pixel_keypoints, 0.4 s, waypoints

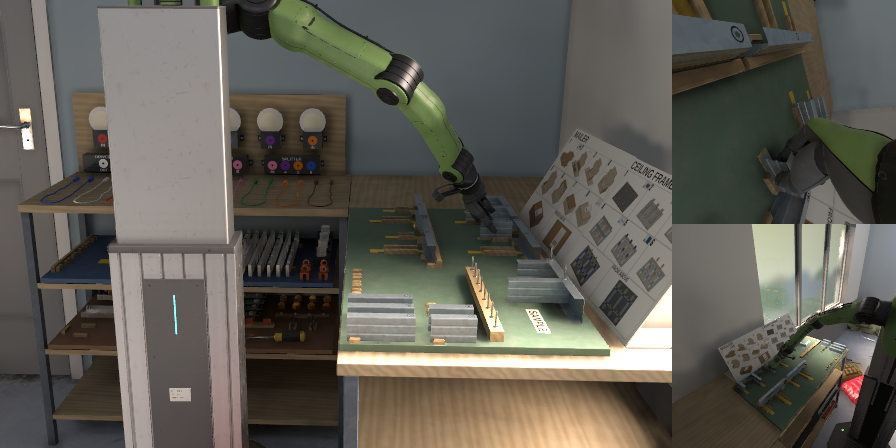R 393 10 1871, 60 80 8, 3 -12 99, 0, tips 14 40 124, 23 52 124, 4 50 125, -10 43 56. Base. Camera 579, 0 -96 -28

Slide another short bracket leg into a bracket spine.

R631449498660505500658504500t499522490i498491496m501491495r500500500 B500500500
